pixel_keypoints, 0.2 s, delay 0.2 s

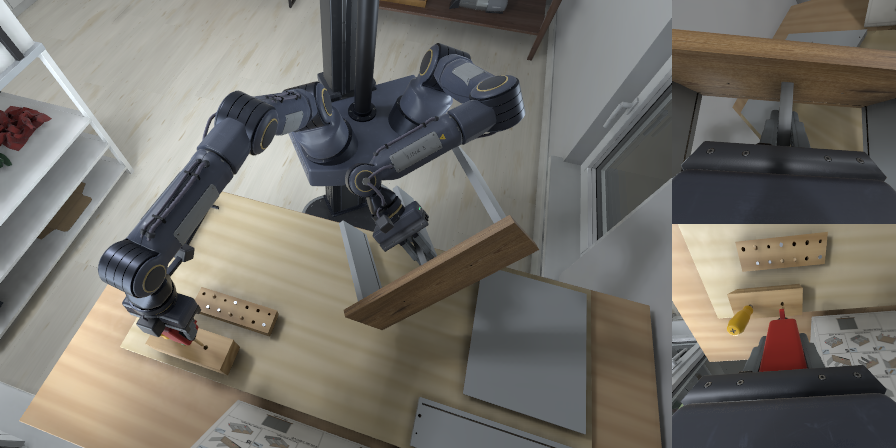R -298 199 743, -3 60 80, 96 25 -16, 42. L 197 77 842, 64 75 18, -74 52 43, 15. Base. Camera 988, -2 -51 -86

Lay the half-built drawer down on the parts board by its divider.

R322611499331648498355660500 L556503498585567506593558520 B500500500
